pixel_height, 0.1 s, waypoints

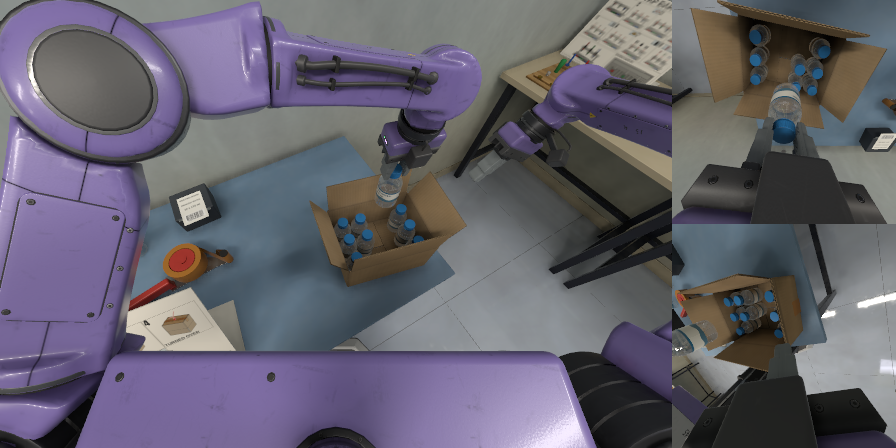R 335 465 403, -46 88 -13, 85 48 24, 0. L 120 396 356, -6 98 19, -96 -1 -27, 30. Base. Head 0 60. Camera 757, 0 87 50, 100 0 0

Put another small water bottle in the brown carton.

R476173293500499500500 L404196271501500499488 B500500500 E499499
